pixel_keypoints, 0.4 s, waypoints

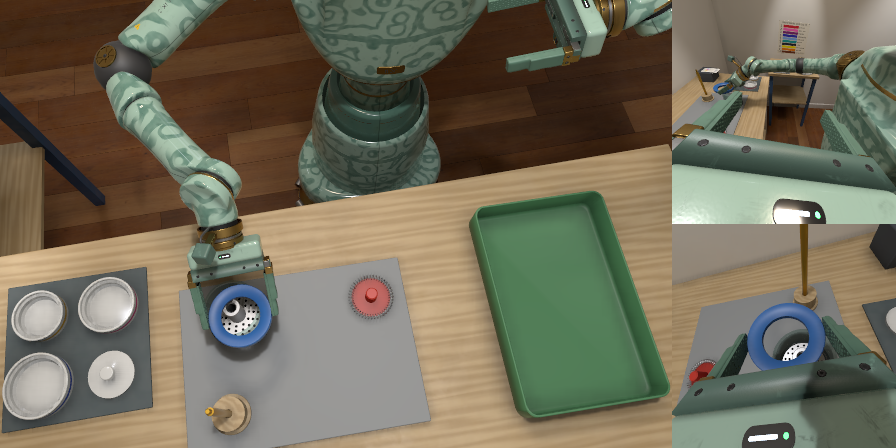R -155 145 870, 16 95 26, -98 19 -7, 101. L 243 -275 775, -98 16 12, -9 -88 47, 110. Camera 1001, 0 -35 -94

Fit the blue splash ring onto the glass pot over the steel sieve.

R374511516426603516356625516 L753188500
